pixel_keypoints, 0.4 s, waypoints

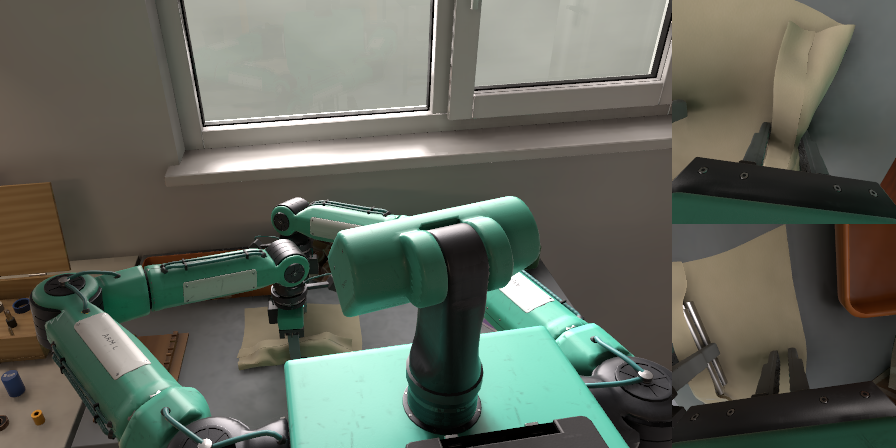R -77 183 1258, 8 95 29, -5 -28 96, 12. L -83 253 1145, 5 87 49, 6 49 -87, 36. Base. Camera 829, -4 -85 -52

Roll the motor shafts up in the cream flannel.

R460546501465626498465615503 L454616495459698499459673495
